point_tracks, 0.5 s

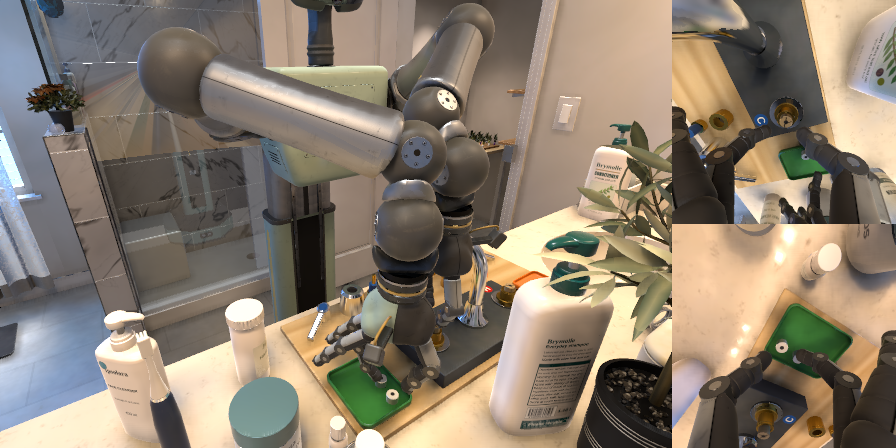R 78 214 495, -1 90 43, -92 -18 35, 27, tips 0 -23 145, 23 102 129, 0 22 147, -23 103 129. L 160 134 565, 1 89 46, 15 45 -88, 28, tips 0 24 145, 23 -102 129, 0 -22 147, -23 -103 129. Base. Camera 467, -1 -91 -41
0: (398.1, 306.8, 0.444)
1: (407.4, 381.1, 0.487)
2: (374.5, 370.1, 0.503)
3: (0.000, -0.023, 0.145)
4: (0.023, 0.102, 0.129)
5: (0.000, 0.022, 0.147)
6: (-0.023, 0.103, 0.129)
10: (444.8, 241.9, 0.511)
11: (441.3, 317.0, 0.544)
12: (429.1, 297.1, 0.587)
13: (0.000, 0.024, 0.145)
14: (0.023, -0.102, 0.129)
15: (0.000, -0.022, 0.147)
16: (-0.023, -0.103, 0.129)
base: (0.000, 0.000, 0.000)

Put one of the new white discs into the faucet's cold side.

0: (399.3, 317.5, 0.456)
1: (407.8, 388.2, 0.501)
2: (375.3, 379.1, 0.514)
3: (0.000, -0.024, 0.145)
10: (444.3, 247.0, 0.513)
11: (440.9, 321.7, 0.546)
12: (428.6, 301.2, 0.589)
14: (0.023, -0.103, 0.129)
16: (-0.023, -0.102, 0.130)
